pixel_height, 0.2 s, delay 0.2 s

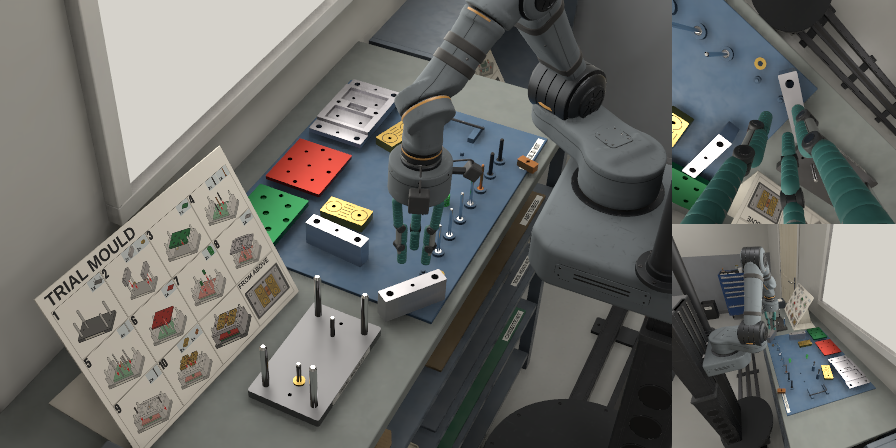R 124 1213 1269, -1 100 0, 82 1 -57, 30. Base. Camera 1331, 0 67 74, 100 1 0

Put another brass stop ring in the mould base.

R438252067501456499500
